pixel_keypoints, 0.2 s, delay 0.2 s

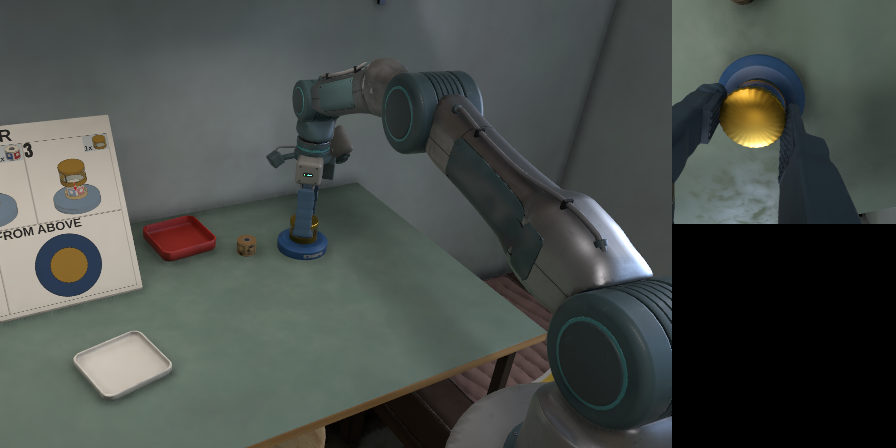R -60 -11 1346, -11 87 49, 8 -48 87, 55. Base. Camera 1553, 11 -86 -50

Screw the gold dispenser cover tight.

R475409501467502504471480498 B500500500
